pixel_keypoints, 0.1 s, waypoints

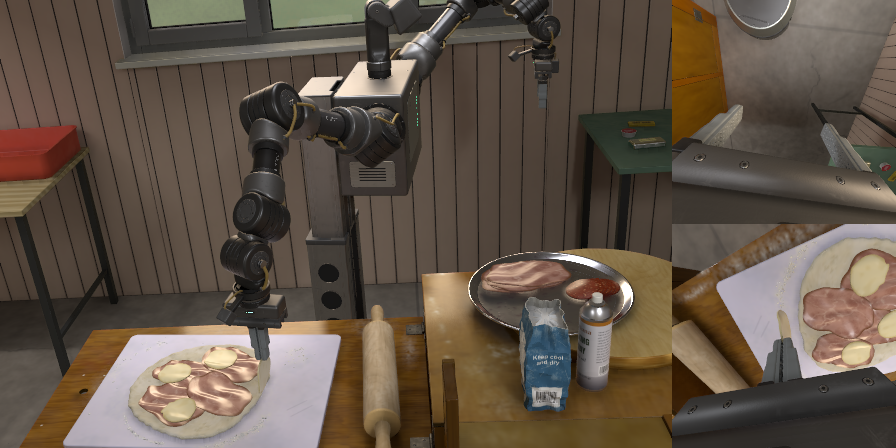R -143 248 1453, 9 90 43, -96 -3 27, 2. L 607 -372 2219, 9 90 43, 20 -44 88, 110. Base. Camera 978, -9 -90 -43

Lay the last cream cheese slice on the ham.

R390635520403711520396711518 L704251500702302500704321500 B500500500
